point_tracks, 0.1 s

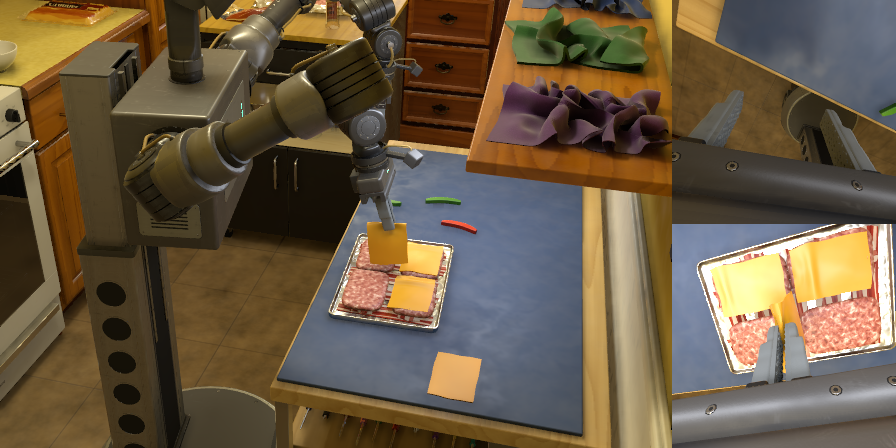R 99 -4 1548, 26 85 46, -22 52 -83, 5. L 104 -242 1985, -1 86 51, -2 51 -86, 80. Base. Camera 916, 1 -86 -51
0: (372.3, 164.9, 1.492)
1: (388.8, 217.5, 1.558)
2: (386.6, 224.3, 1.537)
10: (379.8, 75.3, 1.924)
11: (378.6, 131.1, 1.942)
12: (377.4, 114.5, 2.028)
base: (0.000, 0.000, 0.000)

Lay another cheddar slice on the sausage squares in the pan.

0: (364.2, 163.0, 1.512)
1: (378.8, 215.4, 1.579)
2: (376.3, 222.4, 1.557)
10: (379.9, 75.3, 1.924)
11: (378.6, 131.2, 1.942)
12: (377.4, 114.5, 2.028)
